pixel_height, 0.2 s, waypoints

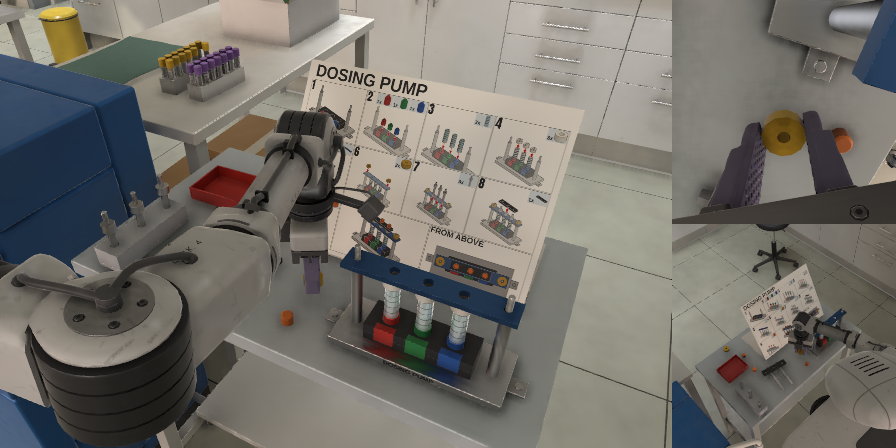R -39 532 571, 0 100 -1, 3 -1 -100, 29. Base. Camera 579, -1 61 79, 100 1 0

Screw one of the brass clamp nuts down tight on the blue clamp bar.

R309276080500500501492
